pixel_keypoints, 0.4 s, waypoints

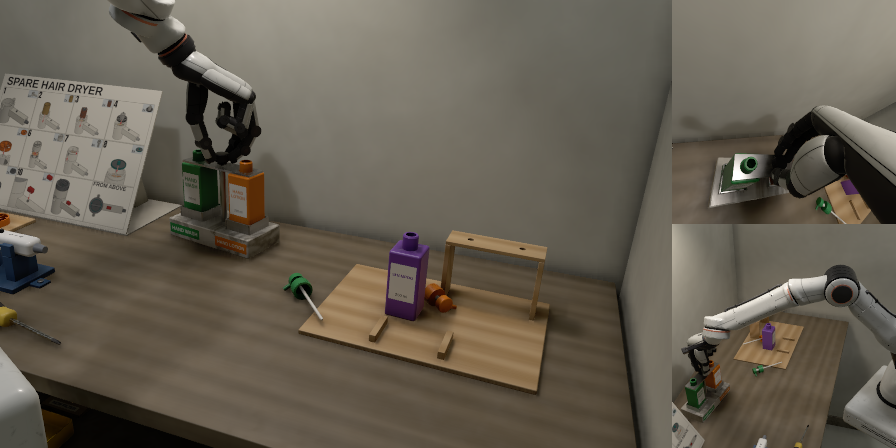R -216 -136 1132, -6 92 38, 88 -14 46, 20, tips 20 46 176, 33 87 178, 9 86 177, -14 61 79, -31 60 72. Base. Camera 1306, 4 -93 -37

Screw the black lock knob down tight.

R383294503379389511392391493t503510497i500497499m500497499r500500500l501500500 B500500500
